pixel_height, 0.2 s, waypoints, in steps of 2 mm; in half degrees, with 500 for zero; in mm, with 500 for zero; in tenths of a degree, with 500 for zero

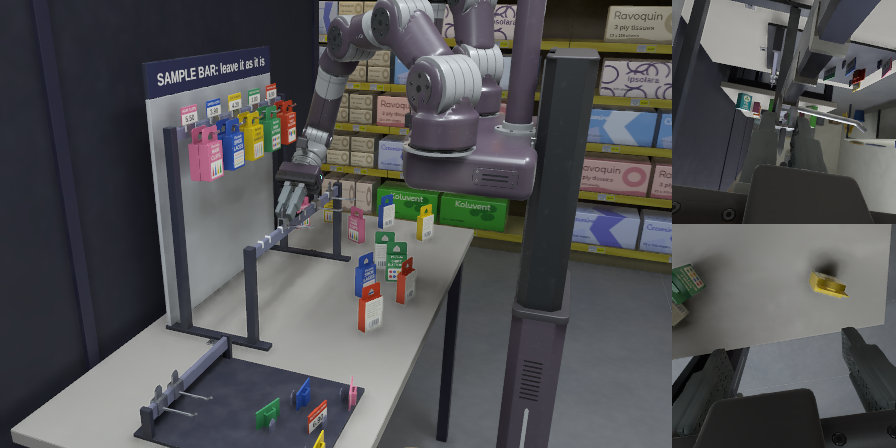R 239 402 1651, 0 100 0, 36 0 93, 94. L -107 437 1256, -29 60 -75, 93 1 -36, 15. Base. Camera 1480, 0 35 94, 100 -1 0

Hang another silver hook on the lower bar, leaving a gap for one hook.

R419154539500500500500 L285216516501500500490 B500500500
